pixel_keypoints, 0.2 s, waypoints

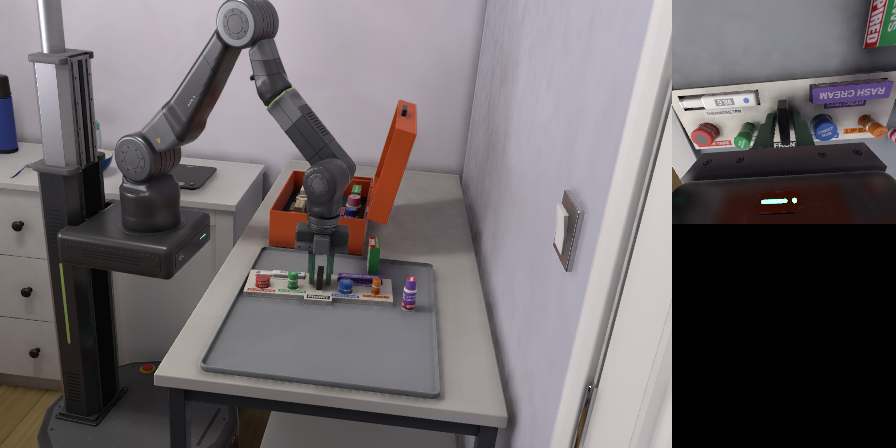R -35 118 1417, -6 92 38, 100 7 -1, 25. Camera 1511, 6 -92 -38

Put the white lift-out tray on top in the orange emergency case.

R486504500475579500491581500
